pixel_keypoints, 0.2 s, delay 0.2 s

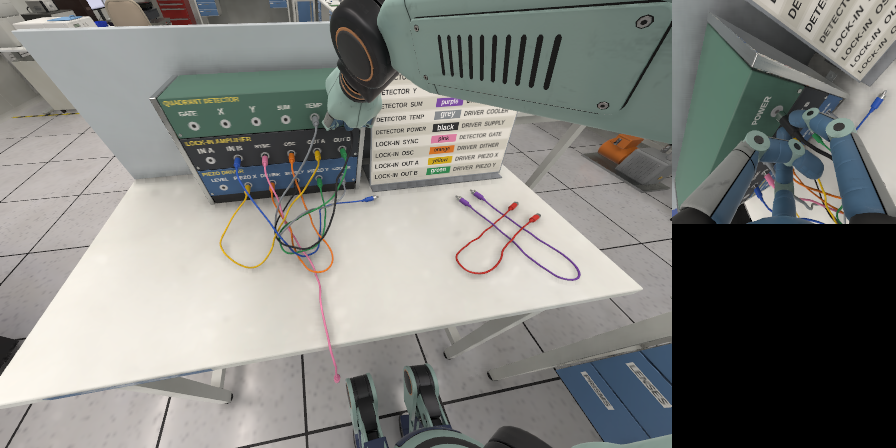R 19 -218 453, -10 -15 98, 9 98 16, 21, tips 0 28 102, 12 8 146, -11 7 145. Base. Head -9 49. Camera 1276, 0 -66 -75

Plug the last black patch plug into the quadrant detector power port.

R519299504507329506509347500i485490490m514493491 B500500500 E499500
